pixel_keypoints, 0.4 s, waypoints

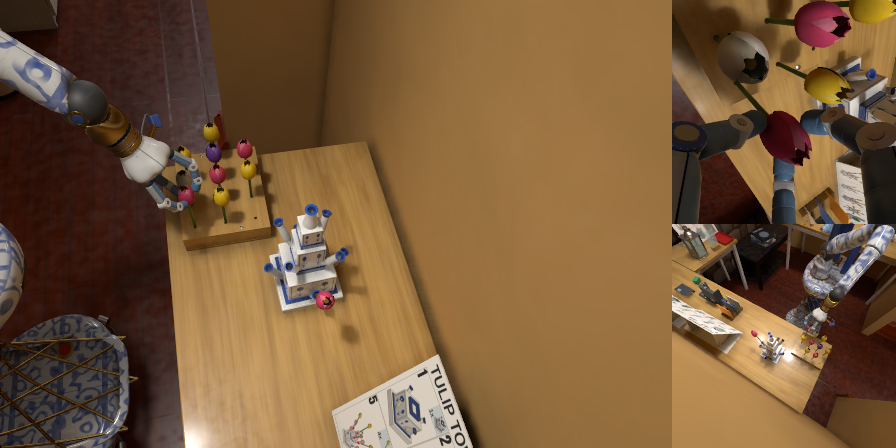R -297 -60 995, 42 52 75, 77 24 -59, 31, tips 0 -24 146, 20 11 146, -20 12 146. Base. Camera 1794, 9 -51 -86

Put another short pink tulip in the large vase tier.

R303382436346440436355448440t500503499i496498499m505497498
